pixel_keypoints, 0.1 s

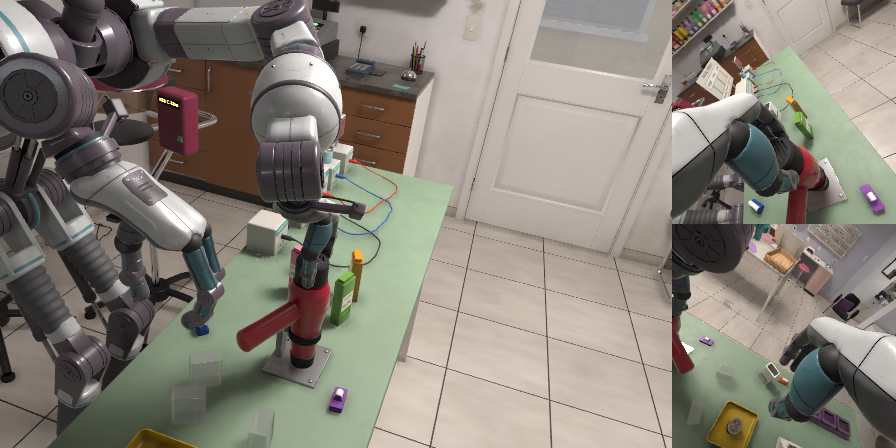R -198 86 630, -11 87 48, 94 24 -23, 57, tips 21 19 153, 30 97 155, 5 96 155. L -38 74 927, -12 87 48, -24 45 -86, 49, tips 22 -23 153, 30 -93 154, 5 -93 154. Camera 740, 11 -87 -48

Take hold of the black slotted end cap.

R330473502305594501362620501t500500500i500500500m500501500 L483472501467571512487554489t502472493i500519496m501511497
